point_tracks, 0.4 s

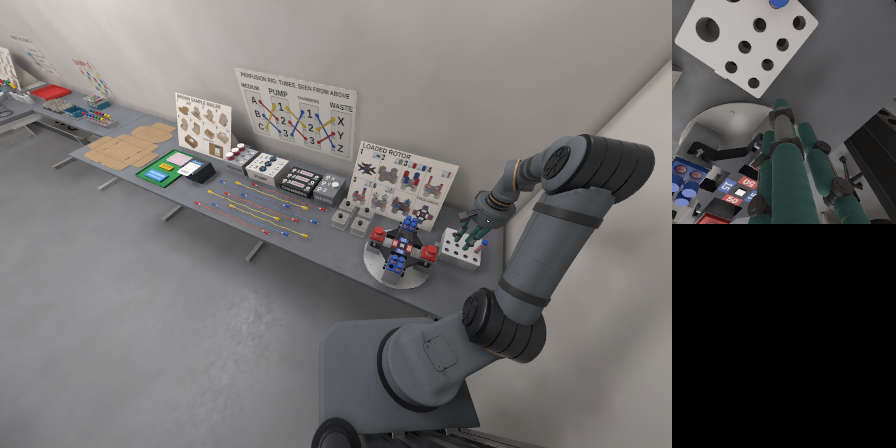R 451 63 788, -2 62 79, 83 45 -33, 29. Base. Camera 1632, 0 -61 -79
0: (481.4, 219.3, 0.694)
1: (456.1, 237.5, 0.796)
2: (470.2, 244.1, 0.780)
base: (0.000, 0.000, 0.000)

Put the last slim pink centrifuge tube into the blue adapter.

0: (504.9, 215.8, 0.714)
1: (477.7, 233.8, 0.818)
2: (491.9, 240.1, 0.801)
